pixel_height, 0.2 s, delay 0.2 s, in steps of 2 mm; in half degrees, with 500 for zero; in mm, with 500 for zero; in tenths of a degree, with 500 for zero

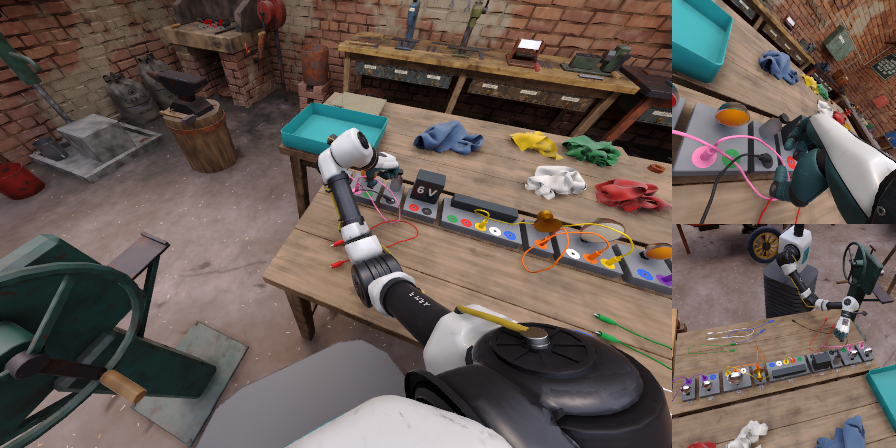R 155 467 557, 22 97 3, 74 -19 64, 13, tips 17 26 106, 18 65 107, 6 43 74, -10 40 66, -21 39 59. Base. Camera 1390, 2 78 63, 100 -3 0

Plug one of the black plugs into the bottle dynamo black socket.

R383185450462468479499t500501501i500501501m500500501r500500501l500500500 B500500500
